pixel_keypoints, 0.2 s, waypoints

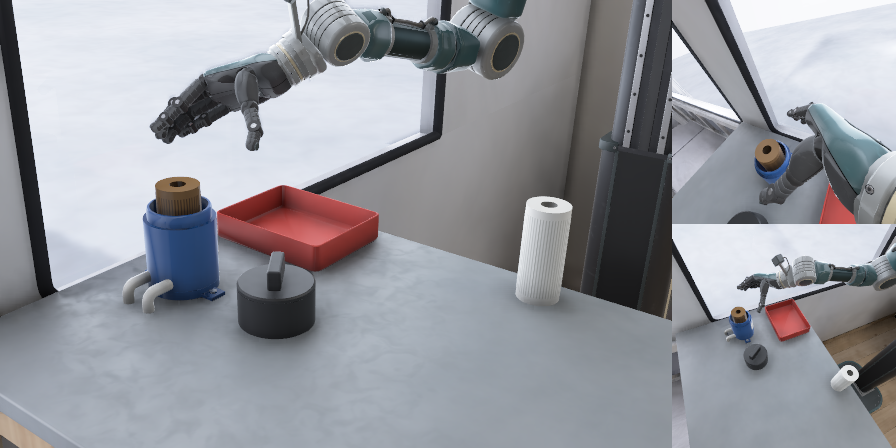R -165 -108 981, -34 87 -36, -90 -19 39, 96, tips 15 -23 117, 21 115 120, 4 117 119, -12 117 115, -28 114 95. Base. Camera 1298, 2 -92 -40

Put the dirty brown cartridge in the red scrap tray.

R403259508401380505328361510t500501500i500503497m500499500r500500500l500500500 B500500500
